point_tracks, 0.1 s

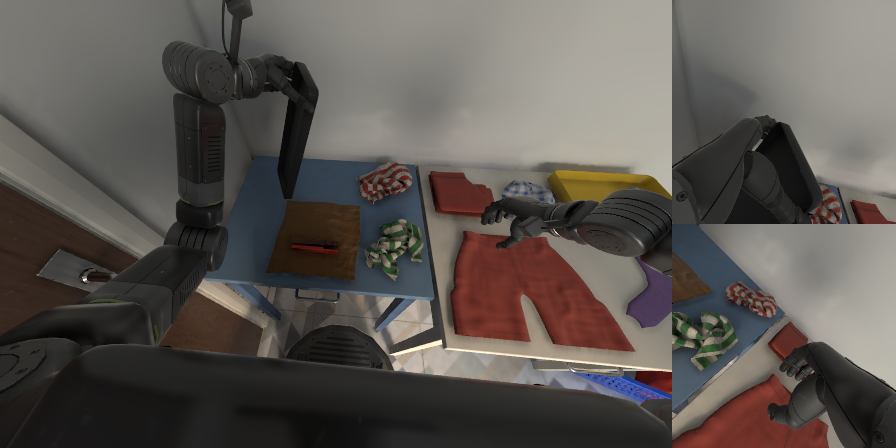R 372 19 527, 0 55 84, -9 -83 54, 50, tips 15 14 124, 21 79 125, 4 79 125, -13 79 122, -27 82 110. L -72 -297 494, 77 10 63, 29 83 -48, 96, tips 15 25 117, 22 -117 116, 5 -116 120, -12 -116 117, -29 -110 98. Base. Head 5 55. Camera 1376, 0 -55 -84
0: (530.4, 198.4, 0.426)
1: (500.5, 244.1, 0.508)
2: (486.5, 218.7, 0.546)
3: (0.015, 0.014, 0.124)
4: (0.021, 0.079, 0.125)
5: (0.004, 0.079, 0.125)
6: (-0.013, 0.079, 0.122)
7: (-0.027, 0.082, 0.110)
10: (247.1, 57.9, 0.418)
11: (308.6, 103.5, 0.466)
12: (296.8, 75.2, 0.522)
13: (0.015, 0.025, 0.117)
14: (0.022, -0.117, 0.116)
15: (0.005, -0.116, 0.120)
16: (-0.012, -0.116, 0.117)
17: (-0.029, -0.110, 0.098)
base: (0.000, 0.000, 0.000)
head: (0.087, 0.958)

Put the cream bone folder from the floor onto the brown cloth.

0: (530.4, 198.5, 0.426)
1: (500.5, 244.1, 0.508)
2: (486.5, 218.6, 0.546)
6: (-0.013, 0.080, 0.122)
10: (240.2, 60.1, 0.402)
11: (307.8, 99.7, 0.455)
12: (288.7, 71.7, 0.507)
13: (0.011, 0.009, 0.122)
14: (0.023, -0.096, 0.123)
15: (0.004, -0.101, 0.123)
16: (-0.012, -0.106, 0.120)
17: (-0.029, -0.111, 0.098)
